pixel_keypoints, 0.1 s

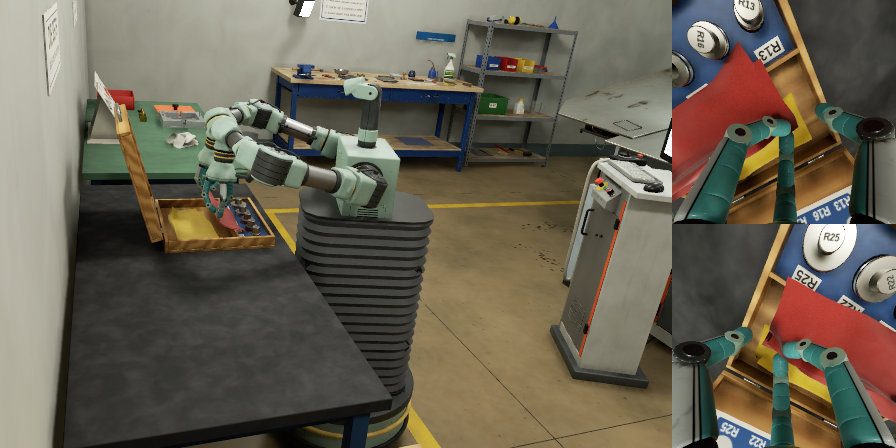R -436 -121 2004, -26 86 43, 31 50 -81, 26, tips 0 -48 146, 9 2 143, -6 -1 142. L -365 -44 1827, -17 97 19, 37 24 -90, 26, tips 0 48 147, 5 3 141, -9 -1 143. Base. Camera 761, 10 -93 -36

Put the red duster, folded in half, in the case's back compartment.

R364408498356453494357459500t500500500i488497493m509500496 L373433498368491501366489494t500499500i491499496m511503494 B500500500
